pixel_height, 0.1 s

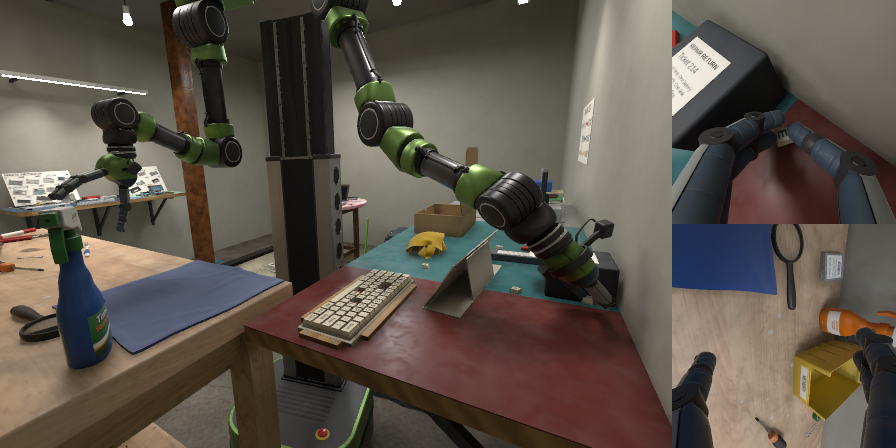R -560 101 728, -27 77 -58, -33 -64 -70, 126, tips 0 -75 146, 12 74 147, -12 74 147. L 441 256 533, 68 67 31, 13 30 -94, 5, tips 0 12 145, 12 -8 146, -12 -13 147. Base. Camera 296, -1 21 98, 100 4 0

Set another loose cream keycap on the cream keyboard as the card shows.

R092210195500500500500i500500500m500500500 L588285056506506498497t500498499i500500500m500504499 B500500500
